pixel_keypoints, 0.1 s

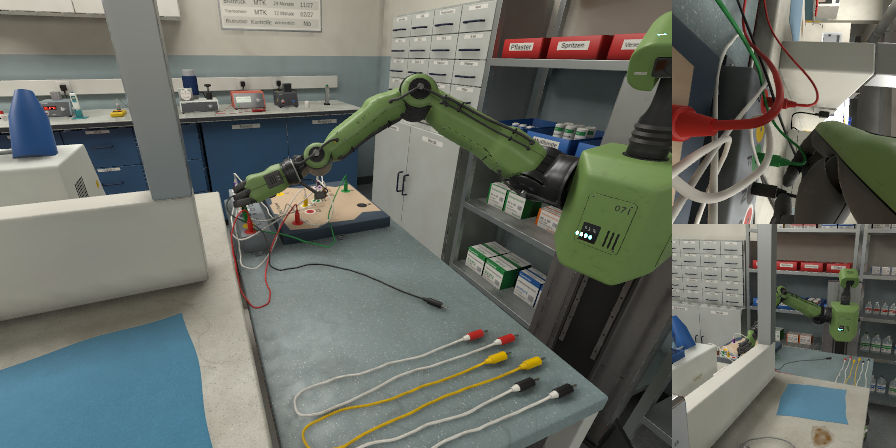R -237 -52 846, -76 30 58, -50 30 -81, 3, tips 17 34 107, 18 60 108, 6 44 69, -10 42 63. Base. Camera 411, 1 -89 -45

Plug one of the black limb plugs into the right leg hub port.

R443427484413455483405459473t500498499i500503500m500500502r500499503 B500500500
